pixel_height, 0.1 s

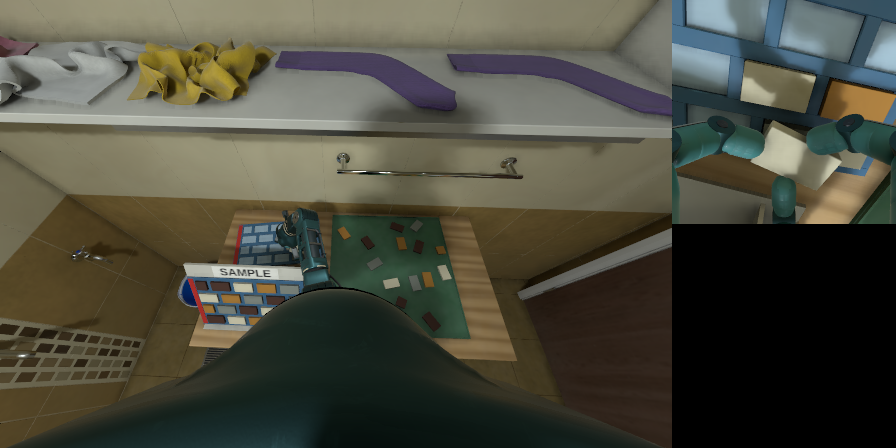R -164 809 403, 0 100 0, 98 0 -21, 36, tips 0 -24 135, 23 13 137, -24 14 136. Base. Head 0 57. Camera 863, 0 84 54, 100 0 0

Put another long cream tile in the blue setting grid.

R282248051501484501485t500502499i485494491m515496491 B500500500 E501500
